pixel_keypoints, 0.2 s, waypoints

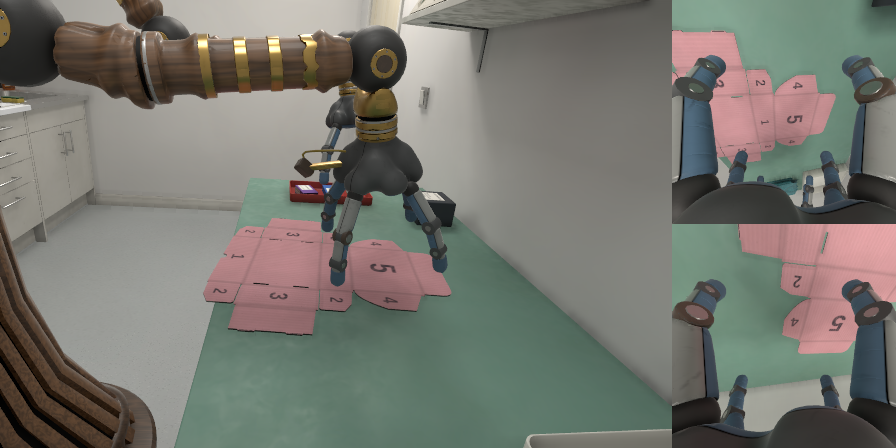R 71 28 667, 7 86 50, 62 -43 66, 195, tips 0 -110 179, 109 0 179, 0 109 179, -109 0 179. L 49 -127 984, 7 98 20, 69 -19 70, 195, tips 0 110 179, 110 0 179, 0 -110 179, -110 0 179. Base. Camera 1266, 9 -93 -36

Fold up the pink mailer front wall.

R529434541488572551567491527 L516347499545415500488429499 B500500500
